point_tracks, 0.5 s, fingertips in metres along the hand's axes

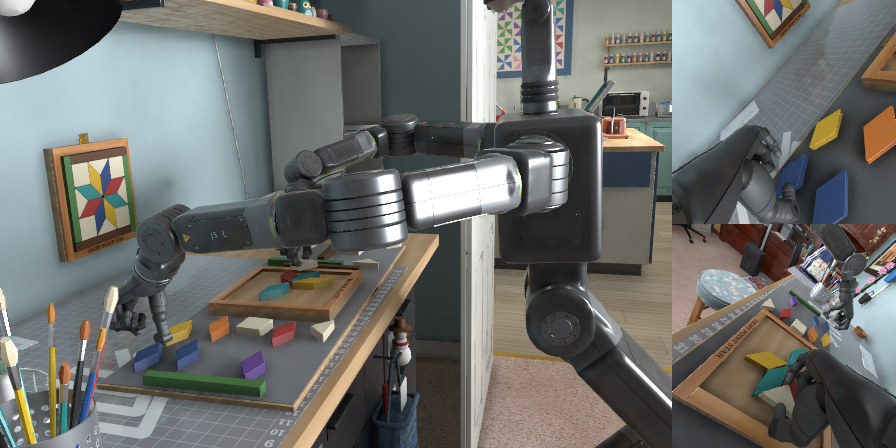R -75 89 1312, 8 98 21, -28 22 -93, 17, tips 17 24 107, 17 67 109, 6 45 63, -10 43 56, -22 42 51. L -306 190 985, 4 97 22, 81 10 -58, 25, tips 16 -19 107, 17 -74 108, 6 -44 74, -10 -41 66, -21 -39 59. Base. Camera 1302, -4 -97 -22
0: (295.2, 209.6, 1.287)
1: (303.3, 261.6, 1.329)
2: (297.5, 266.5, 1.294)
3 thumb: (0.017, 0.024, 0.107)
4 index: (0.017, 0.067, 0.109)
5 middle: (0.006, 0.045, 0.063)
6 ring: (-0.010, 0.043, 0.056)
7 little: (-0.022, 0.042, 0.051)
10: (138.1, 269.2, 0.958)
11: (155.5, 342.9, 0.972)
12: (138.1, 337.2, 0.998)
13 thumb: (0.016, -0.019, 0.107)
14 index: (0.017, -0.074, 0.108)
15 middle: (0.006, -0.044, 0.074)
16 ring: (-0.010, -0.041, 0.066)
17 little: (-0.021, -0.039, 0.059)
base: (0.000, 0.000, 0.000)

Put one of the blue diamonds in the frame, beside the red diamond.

0: (294.6, 216.1, 1.291)
1: (301.4, 268.6, 1.327)
2: (298.5, 271.7, 1.306)
3 thumb: (0.017, 0.033, 0.103)
4 index: (0.019, 0.056, 0.104)
5 middle: (0.006, 0.045, 0.064)
10: (139.7, 282.4, 0.963)
11: (157.1, 355.6, 0.976)
12: (139.7, 349.9, 1.001)
13 thumb: (0.016, -0.020, 0.107)
14 index: (0.017, -0.073, 0.108)
16 ring: (-0.010, -0.040, 0.065)
